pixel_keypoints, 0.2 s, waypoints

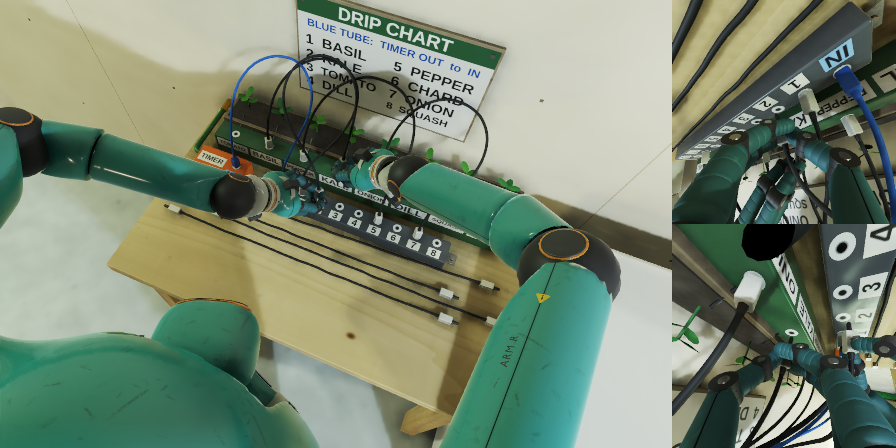R 24 -121 910, -40 -21 89, -70 70 -15, 0, tips 0 -10 146, 12 -3 143, -12 13 147. L -46 -64 910, 50 -9 86, -44 -88 17, 0, tips 0 10 145, 12 3 142, -12 -12 147. Base. Camera 1567, 3 -48 -88

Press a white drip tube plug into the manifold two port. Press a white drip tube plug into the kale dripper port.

R534419504512404505505415506t500511495i500499500m500482492 L445454504477444505481456506t500489495i500501500m500518491 B500500499
